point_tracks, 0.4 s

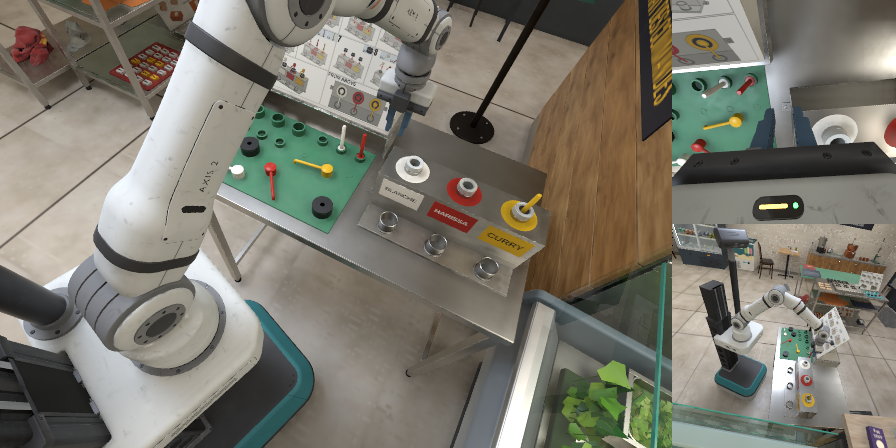R 140 -226 759, -8 52 85, 89 42 -18, 22. Base. Camera 687, 9 -52 -85
0: (408.7, 80.7, 0.657)
1: (386.4, 123.2, 0.762)
2: (403.0, 129.9, 0.755)
base: (0.000, 0.000, 0.000)

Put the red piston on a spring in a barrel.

0: (376.9, 81.7, 0.707)
1: (359.9, 121.3, 0.812)
2: (375.3, 127.6, 0.805)
